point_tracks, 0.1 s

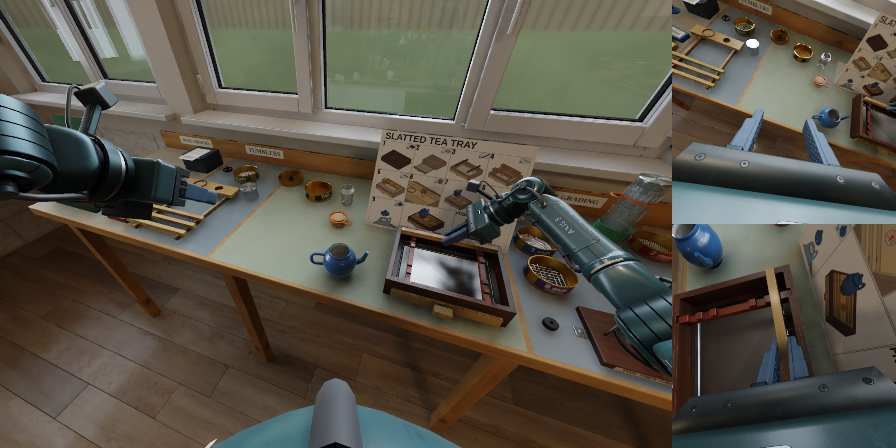R 300 40 660, -57 50 65, 33 -59 74, 12. L -230 -45 388, 13 7 99, 98 11 -14, 56. Base. Head 0 39. Camera 1317, 0 -78 -63
0: (490.6, 214.6, 0.582)
1: (446.6, 241.6, 0.648)
2: (446.5, 234.0, 0.672)
10: (110.3, 174.5, 0.269)
11: (211.1, 196.6, 0.382)
12: (168.1, 192.1, 0.393)
base: (0.000, 0.000, 0.000)
head: (-0.001, 0.682)

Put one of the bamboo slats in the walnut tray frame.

0: (489.5, 216.5, 0.585)
1: (446.0, 241.8, 0.656)
2: (445.9, 237.0, 0.671)
head: (0.000, 0.682)
